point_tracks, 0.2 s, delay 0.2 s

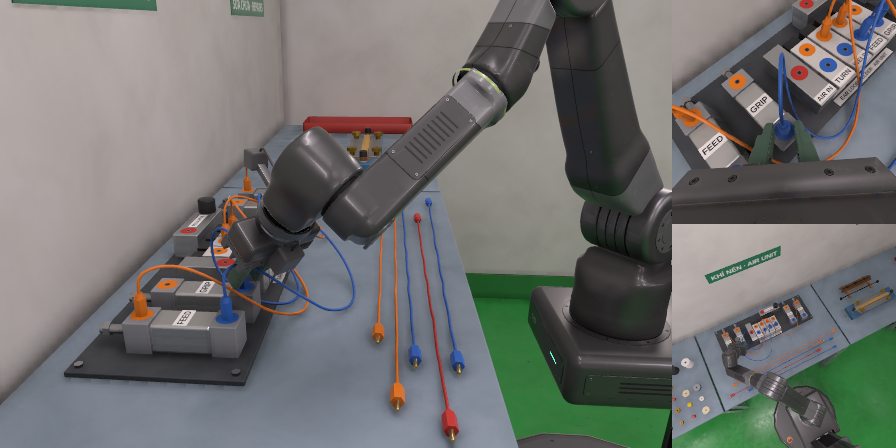R -122 69 744, -45 57 69, 71 -25 66, 24. Base. Camera 1194, -1 -94 -34
0: (278.5, 224.1, 0.661)
1: (232.1, 278.9, 0.729)
2: (258.7, 268.8, 0.758)
base: (0.000, 0.000, 0.000)

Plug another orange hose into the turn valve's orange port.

0: (279.7, 219.4, 0.656)
1: (232.7, 274.4, 0.725)
2: (259.4, 264.5, 0.754)
